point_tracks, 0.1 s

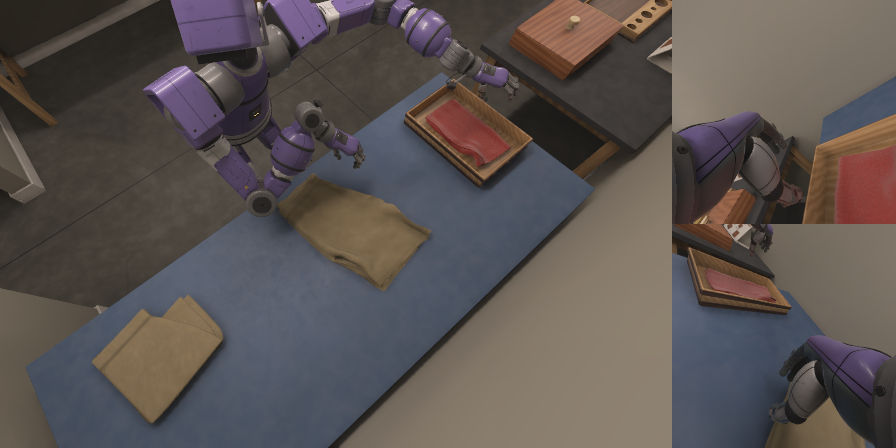R 40 -220 1105, 6 39 92, 97 19 -15, 44, tips 15 17 124, 21 76 125, 4 76 125, -13 77 122. L 544 -425 1116, 51 34 79, -80 -15 58, 60, tips 14 -9 125, 21 -84 126, 4 -84 126, -13 -85 122. Base. Camera 1059, -3 -38 -92
0: (345.7, 133.9, 0.995)
1: (337.7, 155.4, 1.109)
2: (356.3, 158.5, 1.100)
3: (0.015, 0.017, 0.124)
4: (0.021, 0.076, 0.125)
5: (0.004, 0.076, 0.125)
6: (-0.013, 0.077, 0.122)
10: (491.8, 72.0, 1.021)
11: (484.0, 97.7, 1.139)
12: (509.6, 96.1, 1.093)
13: (0.014, -0.009, 0.125)
14: (0.021, -0.084, 0.126)
15: (0.004, -0.084, 0.126)
16: (-0.013, -0.085, 0.122)
base: (0.000, 0.000, 0.000)

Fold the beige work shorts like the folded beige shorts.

0: (345.7, 134.0, 0.994)
1: (337.6, 155.4, 1.109)
2: (356.4, 158.5, 1.100)
10: (496.3, 84.8, 1.014)
11: (481.3, 109.3, 1.136)
12: (507.0, 110.7, 1.101)
13: (0.015, -0.009, 0.125)
